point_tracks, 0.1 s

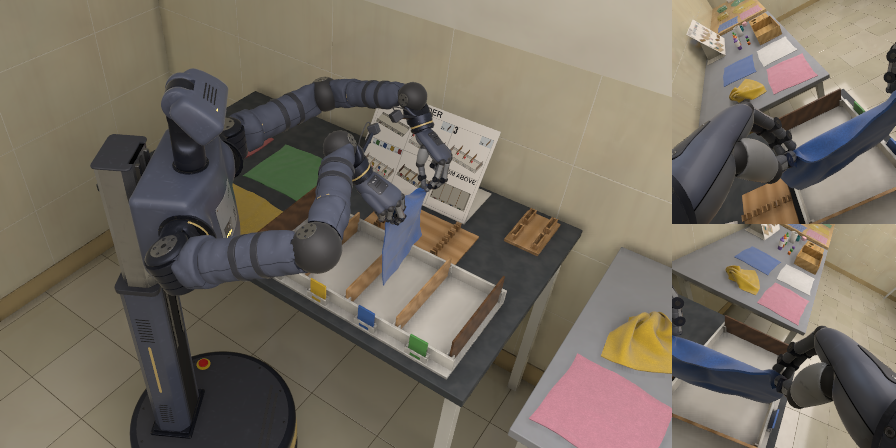R 128 -21 1551, 14 58 80, 80 41 -44, 0, tips 14 43 122, 23 58 126, 6 59 125, -10 43 56, -22 41 51. L 228 -99 1666, -19 87 46, -80 -41 45, 0, tips 17 -42 123, 24 -56 125, 6 -54 123, -10 -43 56, -22 -42 51. Base. Camera 1336, 2 -75 -66
0: (385.3, 181.7, 1.455)
1: (386.0, 212.2, 1.555)
2: (393.1, 215.7, 1.546)
3: (0.014, 0.043, 0.122)
4: (0.023, 0.058, 0.126)
5: (0.006, 0.059, 0.125)
6: (-0.010, 0.043, 0.056)
7: (-0.022, 0.041, 0.051)
10: (437.5, 140.0, 1.610)
11: (421.8, 182.4, 1.670)
12: (428.6, 185.5, 1.661)
13: (0.017, -0.042, 0.123)
14: (0.024, -0.056, 0.125)
15: (0.006, -0.054, 0.123)
16: (-0.010, -0.043, 0.056)
17: (-0.022, -0.042, 0.051)
base: (0.000, 0.000, 0.000)

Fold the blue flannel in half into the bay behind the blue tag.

0: (383.0, 184.7, 1.463)
1: (383.9, 214.9, 1.564)
2: (390.9, 218.4, 1.555)
3: (0.017, 0.057, 0.116)
4: (0.021, 0.047, 0.122)
5: (0.005, 0.048, 0.120)
7: (-0.021, 0.041, 0.051)
10: (436.0, 142.7, 1.617)
11: (420.4, 184.8, 1.678)
12: (427.1, 187.9, 1.669)
13: (0.018, -0.058, 0.116)
14: (0.022, -0.048, 0.122)
15: (0.006, -0.048, 0.120)
16: (-0.010, -0.042, 0.056)
